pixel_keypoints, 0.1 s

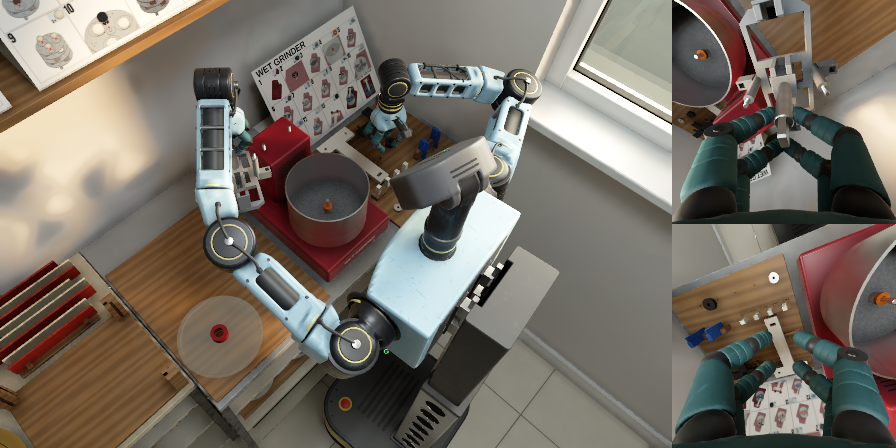R 126 -216 1372, -2 50 87, -88 40 -25, 20, tips 19 -19 130, 19 17 130, -19 17 130, -19 -17 130. L -239 -185 1195, -5 34 94, -99 9 -8, 12, tips 19 14 129, 19 -14 130, -19 -5 127, -19 5 127. Base. Camera 1311, 1 -52 -85

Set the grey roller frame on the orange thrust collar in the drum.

R571324537571366534561375534t500500500i500499500m500500500r500500500 L418326494423370496431372491t500474486i500537475m500529478r500471478 B500500500
